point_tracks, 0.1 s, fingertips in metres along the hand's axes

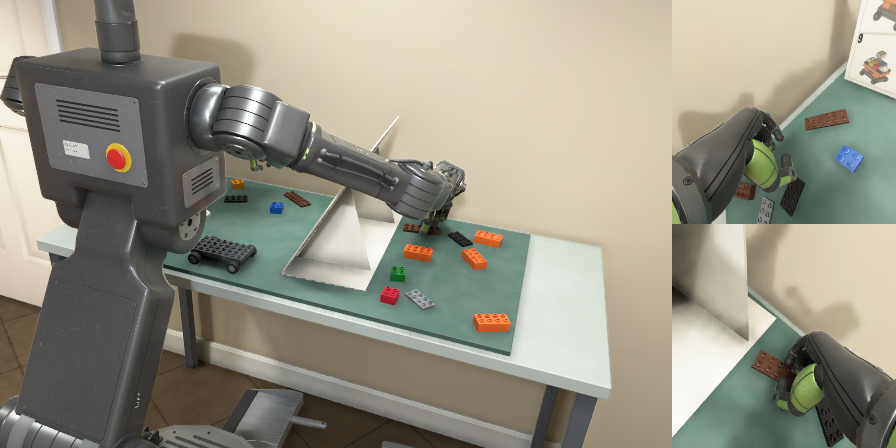R 224 17 1485, -16 87 46, 17 -43 88, 11, tips 17 29 106, 18 65 107, 6 44 74, -10 40 66, -22 39 59. L -198 -148 1578, -4 89 45, -52 36 -77, 11, tips 17 -29 106, 17 -66 108, 6 -43 74, -10 -41 66, -21 -39 59. Base. Camera 693, 4 -89 -45
0: (432.9, 187.8, 1.430)
1: (421.4, 232.3, 1.472)
2: (421.9, 227.0, 1.499)
3 thumb: (0.017, 0.029, 0.106)
4 index: (0.018, 0.065, 0.107)
5 middle: (0.006, 0.044, 0.074)
6 ring: (-0.010, 0.040, 0.066)
7 little: (-0.022, 0.039, 0.059)
10: (262.4, 126.7, 1.524)
11: (259.5, 170.7, 1.566)
12: (266.4, 167.4, 1.590)
13 thumb: (0.017, -0.029, 0.106)
14 index: (0.017, -0.066, 0.108)
15 middle: (0.006, -0.043, 0.074)
16 ring: (-0.010, -0.041, 0.066)
17 little: (-0.021, -0.039, 0.059)
base: (0.000, 0.000, 0.000)

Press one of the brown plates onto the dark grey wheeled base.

0: (432.7, 188.1, 1.430)
1: (421.3, 232.1, 1.474)
2: (421.7, 227.6, 1.497)
3 thumb: (0.018, 0.033, 0.105)
4 index: (0.018, 0.061, 0.106)
5 middle: (0.006, 0.044, 0.072)
6 ring: (-0.010, 0.040, 0.064)
7 little: (-0.021, 0.039, 0.058)
10: (262.5, 126.7, 1.524)
11: (259.5, 170.7, 1.566)
12: (266.5, 167.4, 1.590)
13 thumb: (0.017, -0.028, 0.105)
14 index: (0.018, -0.065, 0.107)
